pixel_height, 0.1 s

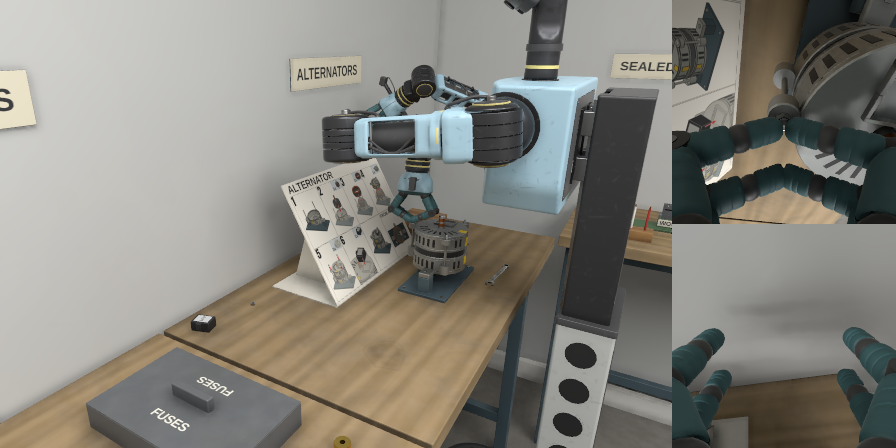R 107 234 1547, -62 61 50, 63 0 78, 87, tips 19 -52 131, 19 52 131, -19 52 131, -19 -52 131. L 187 425 1165, -7 99 -16, 94 1 -35, 0, tips 19 8 109, 19 -8 109, -19 -5 107, -19 5 107. Base. Camera 565, 0 34 94, 100 0 0

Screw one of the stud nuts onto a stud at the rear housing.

R370124330500500500499t500500500i500501500m500500500r500499500 L407224138498573500499t500489491i500517486m500514487r500486487 B500500500
